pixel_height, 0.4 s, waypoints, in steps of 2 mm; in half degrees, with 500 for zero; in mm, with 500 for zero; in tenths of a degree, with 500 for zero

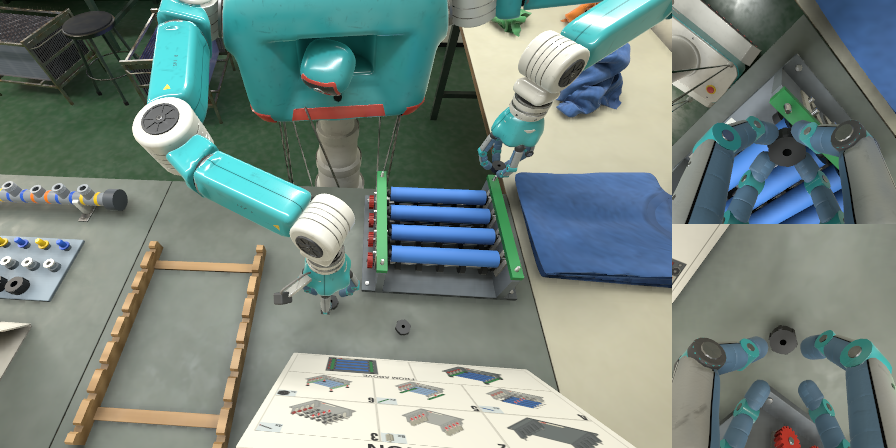R -31 589 250, -1 100 0, 8 0 100, 37, tips 0 -25 123, 25 0 123, 0 25 123, -25 0 123. L 314 505 483, -1 100 -1, 100 1 -3, 22, tips 0 17 123, 15 0 122, 0 -19 123, -20 0 123. Base. Camera 1417, -3 83 56, 100 3 0

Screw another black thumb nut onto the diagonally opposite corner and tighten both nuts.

R328291414500500500501t500499500i500500501m500501500r500500500 L504161457500498500485t499491496i493500497m495513494r519500490 B500500500
